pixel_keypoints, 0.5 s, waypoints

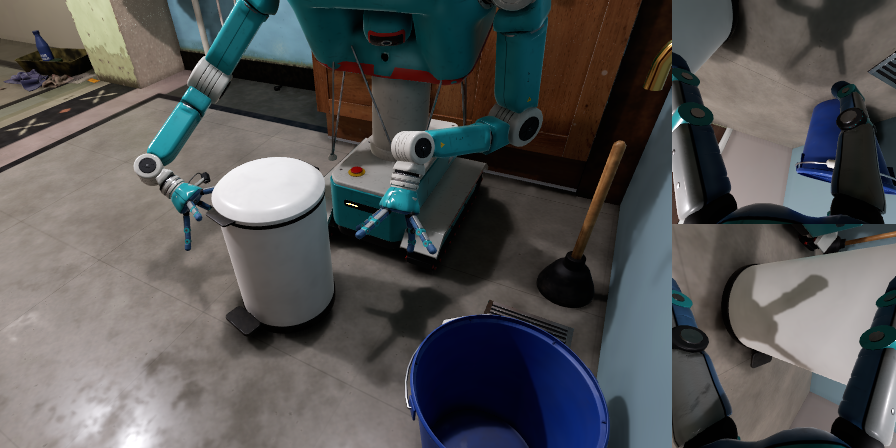R -304 -9 1097, 80 60 4, 0 6 -100, 126, tips 0 -105 99, 104 0 100, 0 104 100, -104 0 100. L 117 48 912, -20 97 11, 72 7 69, 126, tips 0 70 123, 101 0 103, 0 -104 100, -103 0 101. Camera 871, -7 -78 -62

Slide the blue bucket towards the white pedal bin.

R346464483394501481380500478t500500500i502500498m500501498r499500499 L590463373616548379565567382t500499500i503500496m500499498r498500499
